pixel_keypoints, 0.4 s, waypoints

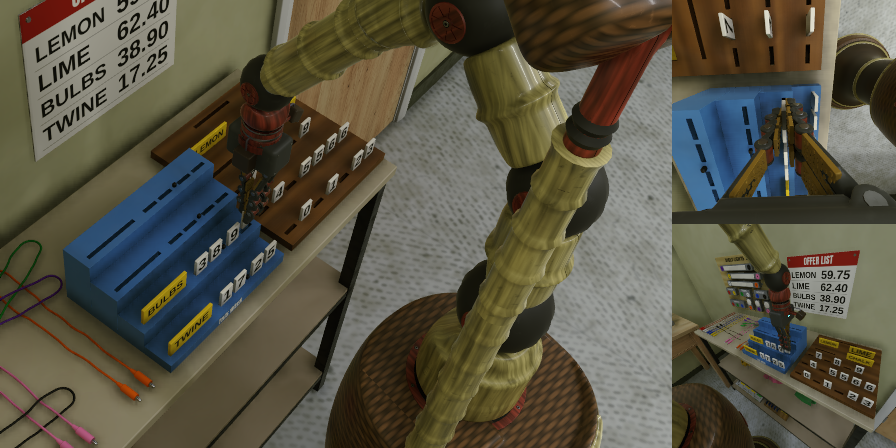R -143 -30 1560, -17 63 76, 81 53 -26, 5. Camera 1302, 17 -63 -76

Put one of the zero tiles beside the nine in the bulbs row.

R420411510408478509417488510
